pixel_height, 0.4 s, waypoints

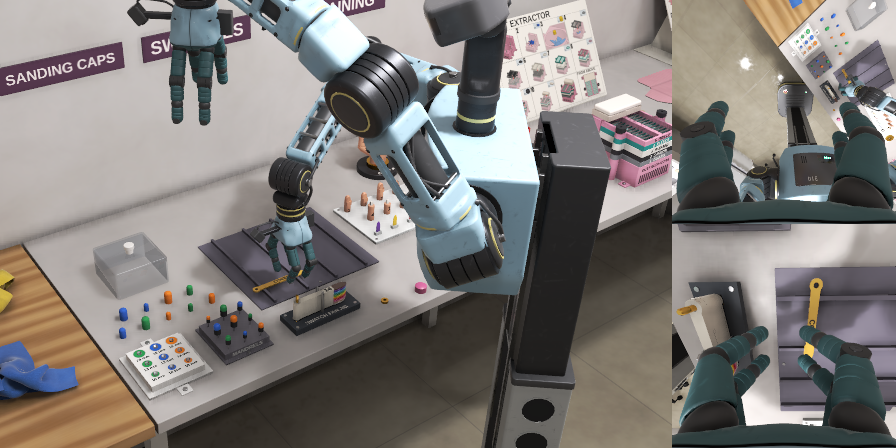R -62 1104 1512, 1 100 0, -59 0 81, 31, tips 18 -24 131, 19 24 131, -19 24 131, -19 -25 131. L -175 545 1158, 0 100 0, 8 0 100, 112, tips 19 66 131, 19 -66 131, -19 -66 131, -19 66 131. Base. Camera 1168, 2 55 84, 100 -3 0

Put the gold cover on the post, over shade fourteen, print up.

R278271032501500501501i500500500m500501500r500500500 L200093624500500500500 B500500500
